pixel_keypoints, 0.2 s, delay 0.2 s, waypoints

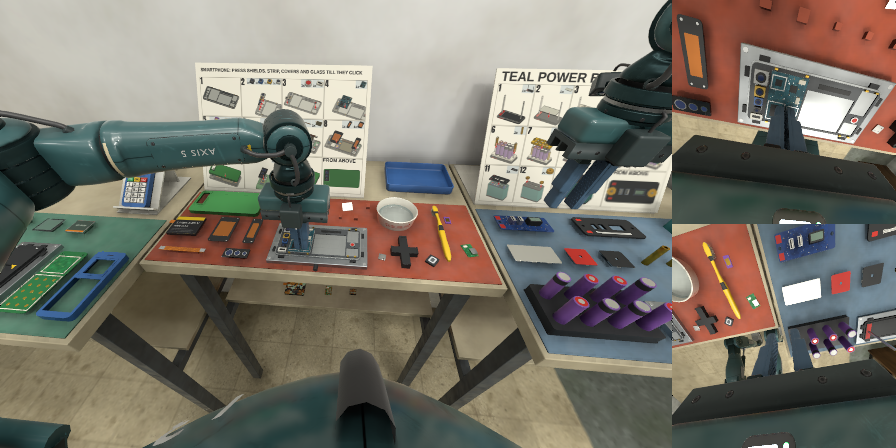R 338 -38 369, 0 74 68, 100 6 -6, 19. L -68 34 487, 0 73 68, 100 6 -6, 3. Base. Camera 386, 0 -73 -68

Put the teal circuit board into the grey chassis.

R790336501711460501739462502 L458450503469526503461525502 B500500500
